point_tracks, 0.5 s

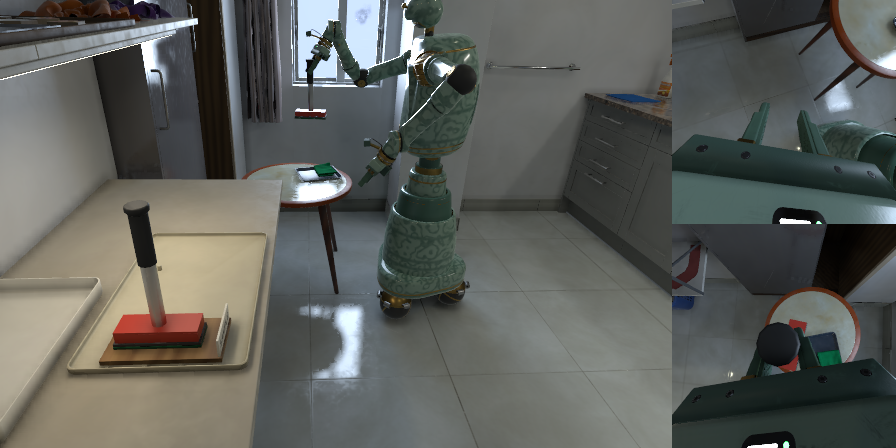R -123 -703 2007, -54 81 22, -32 -44 84, 29. L 107 -161 1644, -53 60 60, 46 -39 80, 40. Base. Camera 1427, 3 -89 -45
0: (322.2, 46.3, 1.980)
1: (309.7, 70.7, 1.987)
2: (306.9, 69.1, 2.028)
10: (382.4, 158.2, 1.572)
11: (366.7, 177.7, 1.668)
12: (360.1, 182.6, 1.620)
base: (0.000, 0.000, 0.000)

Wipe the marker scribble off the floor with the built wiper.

0: (322.4, 45.8, 1.980)
1: (309.1, 69.7, 1.998)
2: (307.9, 69.1, 2.015)
10: (382.6, 158.0, 1.572)
11: (366.8, 177.6, 1.668)
12: (360.3, 182.5, 1.620)
base: (-0.027, 0.074, 0.015)
